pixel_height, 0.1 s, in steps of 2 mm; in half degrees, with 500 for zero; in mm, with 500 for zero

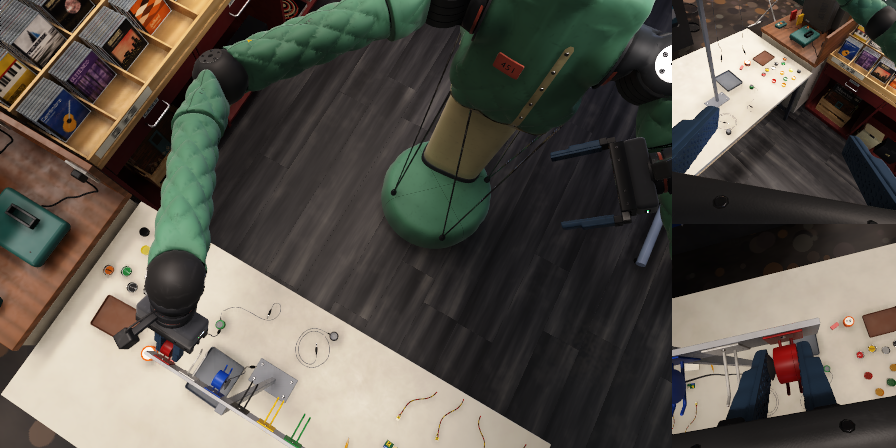R -298 851 -4, -29 83 -48, -86 0 51, 24. L 380 716 251, -85 53 -2, -3 -1 100, 110. Camera 2290, 0 97 26, 100 0 0

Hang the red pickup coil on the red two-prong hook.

R169348719500500500517 L563189787
